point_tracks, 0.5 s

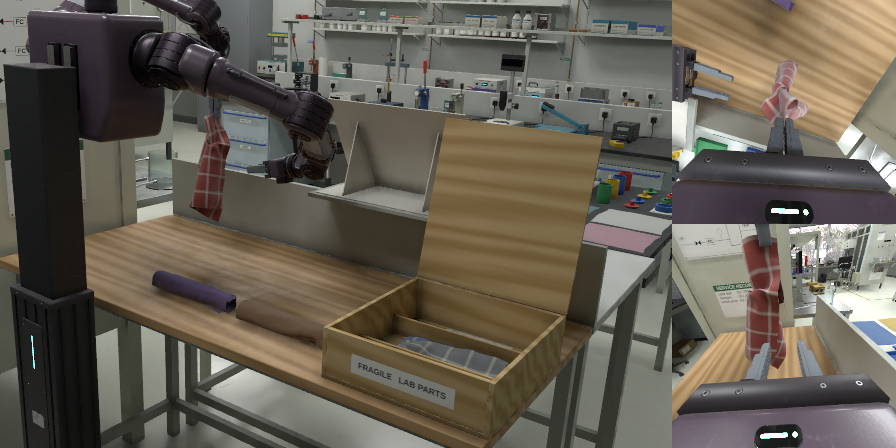R -222 -156 2013, -81 0 59, 57 -20 79, 37. L -343 -312 2036, -4 96 27, -94 -13 31, 2. Base. Camera 1544, 4 -96 -28
0: (289.0, 165.2, 1.942)
1: (249.2, 168.8, 1.990)
2: (262.7, 166.0, 2.035)
10: (214.1, 70.2, 2.004)
11: (210.8, 112.9, 2.040)
12: (217.7, 113.5, 2.033)
base: (0.000, 0.000, 0.000)

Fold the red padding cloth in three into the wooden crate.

0: (286.5, 157.5, 1.950)
1: (246.8, 160.2, 1.997)
2: (260.3, 157.6, 2.042)
10: (214.2, 70.1, 2.004)
11: (211.4, 112.7, 2.042)
12: (217.0, 113.5, 2.031)
